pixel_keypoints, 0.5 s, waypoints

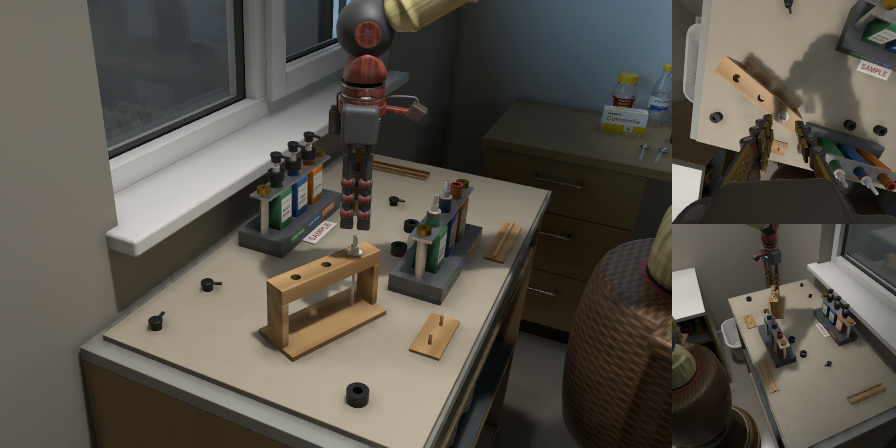R 33 -22 1011, -3 88 47, 12 -46 88, 36. Base. Camera 655, 3 -88 -47

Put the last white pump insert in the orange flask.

R522409519
